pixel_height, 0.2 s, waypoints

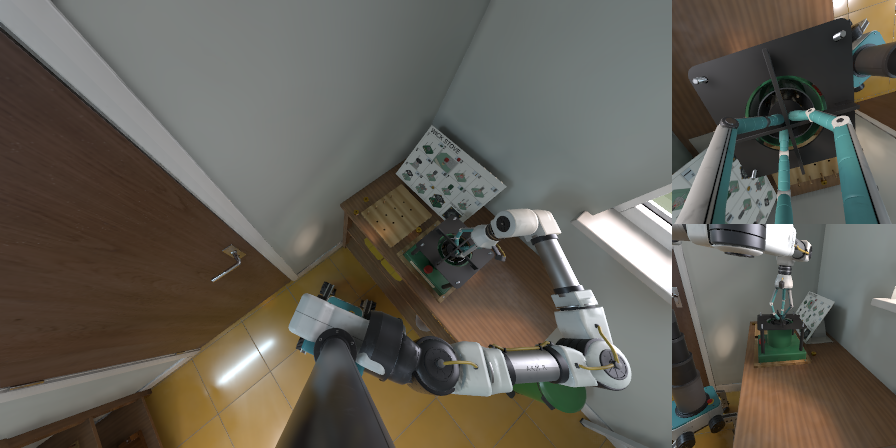R 486 936 266, -8 100 2, -98 -8 15, 10, tips 0 -6 198, 13 7 199, -12 8 200. Base. Camera 1138, -1 93 37, 100 1 0

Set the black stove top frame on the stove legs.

R458248202500500500521t500484501i510507500m490506500 B500500500
